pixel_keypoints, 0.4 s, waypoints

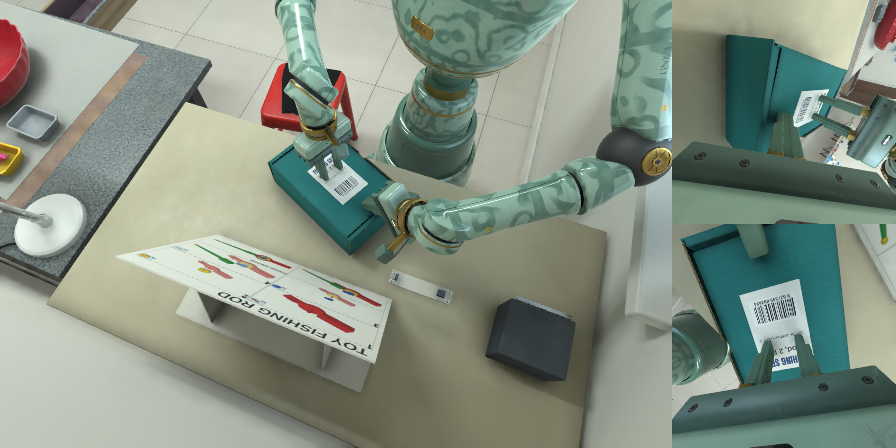R -11 -118 816, 15 51 85, -74 62 -25, 30. L 70 -41 778, -49 -21 85, -48 -75 -46, 0. Base. Camera 1581, -4 -40 -92

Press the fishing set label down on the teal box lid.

R499377483517424486497447484 L569487507529461503535477507 B500500499
